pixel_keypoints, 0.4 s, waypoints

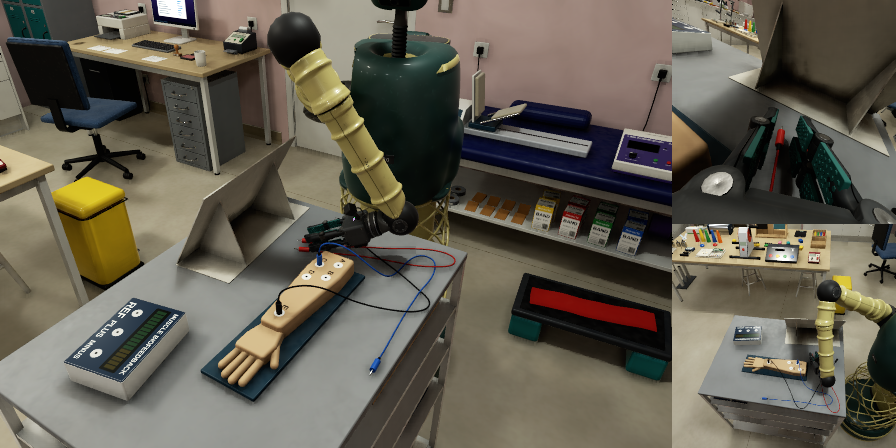R -53 37 1334, -92 22 31, 15 -53 83, 27. Base. Camera 800, -1 -84 -54

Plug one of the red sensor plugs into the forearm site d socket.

R514513512470535512473520512 B500500500
